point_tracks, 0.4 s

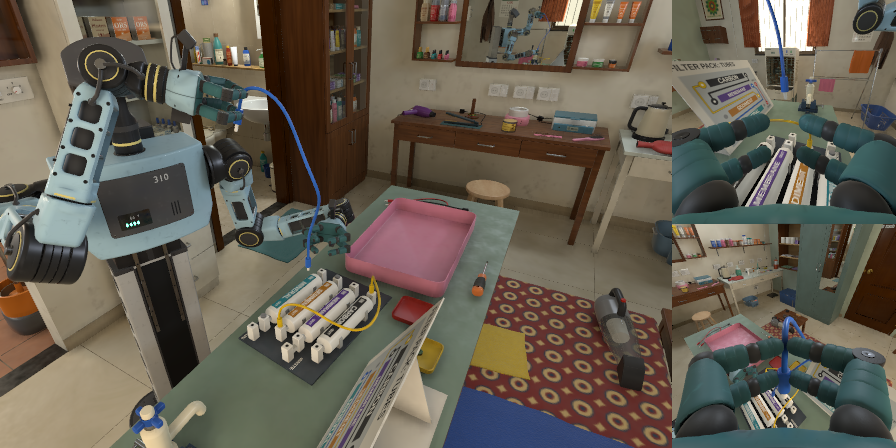R -152 -207 683, 93 14 34, 25 47 -85, 2, tips 19 -8 109, 19 10 110, -19 12 108, -19 -12 108. L -39 67 1023, -26 47 -84, -96 -12 23, 24, tips 19 20 109, 19 -20 109, -19 -20 109, -19 20 109. Base. Camera 764, -1 -87 -49
0: (175.0, 87.5, 0.642)
1: (247.9, 103.6, 0.692)
2: (248.7, 106.2, 0.674)
3: (0.019, -0.008, 0.109)
4: (0.019, 0.010, 0.110)
5: (-0.019, 0.012, 0.108)
6: (-0.019, -0.012, 0.108)
10: (332.4, 226.5, 1.124)
11: (312.1, 247.3, 1.029)
12: (328.3, 249.6, 1.018)
13: (0.019, 0.020, 0.109)
14: (0.019, -0.020, 0.109)
15: (-0.019, -0.020, 0.109)
16: (-0.019, 0.020, 0.109)
base: (0.000, 0.000, 0.000)

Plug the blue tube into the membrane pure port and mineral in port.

0: (174.9, 87.4, 0.642)
1: (247.9, 103.7, 0.691)
2: (248.6, 106.1, 0.674)
3: (0.019, -0.002, 0.105)
4: (0.019, 0.001, 0.103)
5: (-0.019, 0.003, 0.103)
6: (-0.019, -0.004, 0.103)
10: (332.4, 226.6, 1.124)
11: (312.1, 247.4, 1.028)
12: (328.2, 249.6, 1.018)
14: (0.019, -0.021, 0.109)
